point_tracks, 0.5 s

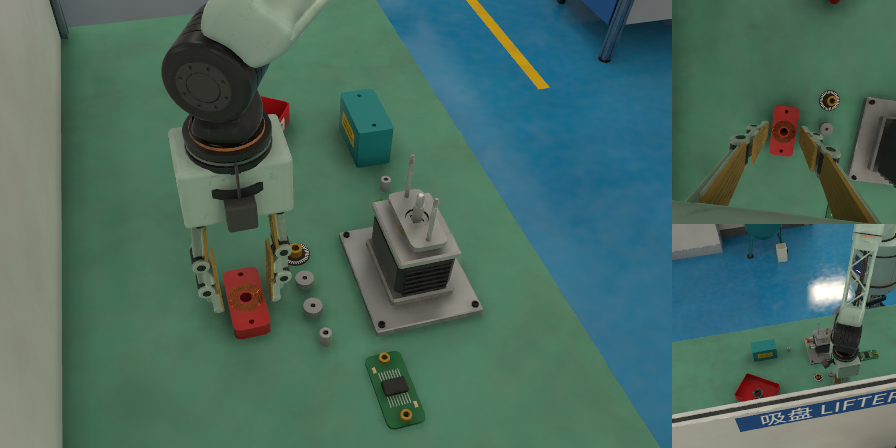R -118 80 864, -3 68 73, 96 -18 21, 61. Base. Camera 732, 3 -68 -73
0: (236.7, 221.5, 0.777)
1: (212.3, 291.3, 0.856)
2: (274.5, 279.1, 0.872)
base: (0.000, 0.000, 0.000)

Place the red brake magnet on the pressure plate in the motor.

0: (237.7, 231.8, 0.789)
1: (213.3, 299.5, 0.869)
2: (274.6, 287.4, 0.885)
